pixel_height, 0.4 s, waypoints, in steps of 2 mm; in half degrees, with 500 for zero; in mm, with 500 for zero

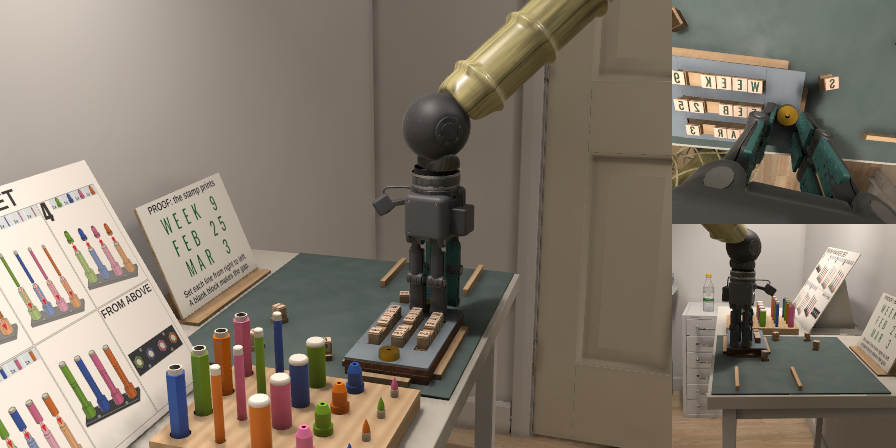R 124 406 1060, 0 100 0, 52 0 85, 29. Camera 1236, -1 27 96, 100 3 0

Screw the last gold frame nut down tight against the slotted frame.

R434292415500420500509
